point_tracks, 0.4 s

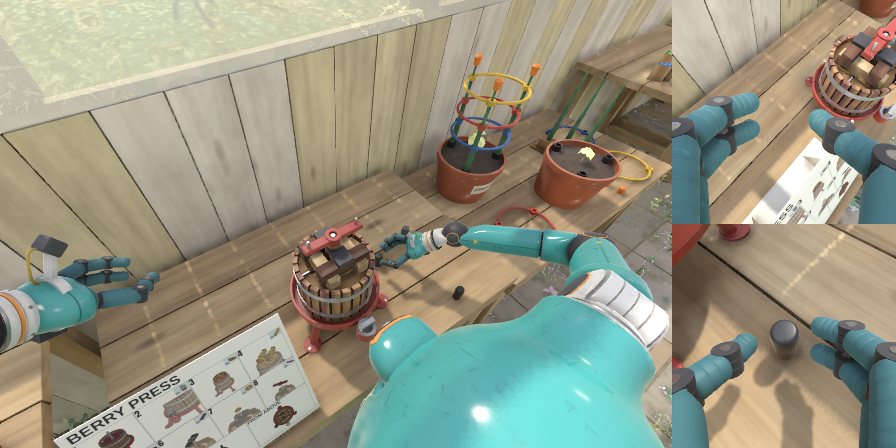R 160 98 1027, -74 30 60, 22 -74 64, 40, tips 0 -29 145, 12 28 147, -12 28 147. L -308 78 485, 23 -14 96, 96 22 -20, 37, tips 0 28 145, 12 -26 146, -12 -26 146. Base. Camera 905, -1 -66 -75
0: (417.6, 243.8, 0.955)
1: (383.2, 261.0, 1.008)
2: (385.4, 246.0, 1.046)
3: (0.000, -0.029, 0.145)
4: (0.012, 0.028, 0.147)
5: (-0.012, 0.028, 0.147)
10: (46.5, 304.0, 0.369)
11: (148.9, 278.5, 0.480)
12: (117.9, 269.2, 0.491)
13: (0.000, 0.028, 0.145)
14: (0.012, -0.026, 0.146)
15: (-0.012, -0.026, 0.146)
base: (0.000, 0.000, 0.000)

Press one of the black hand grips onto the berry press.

0: (412.4, 248.4, 0.975)
1: (379.1, 263.5, 1.032)
2: (381.0, 251.4, 1.063)
3: (0.000, -0.025, 0.145)
4: (0.012, 0.025, 0.146)
5: (-0.012, 0.025, 0.146)
10: (46.3, 304.1, 0.369)
11: (148.8, 278.5, 0.479)
12: (117.8, 269.2, 0.490)
14: (0.012, -0.027, 0.146)
15: (-0.012, -0.027, 0.146)
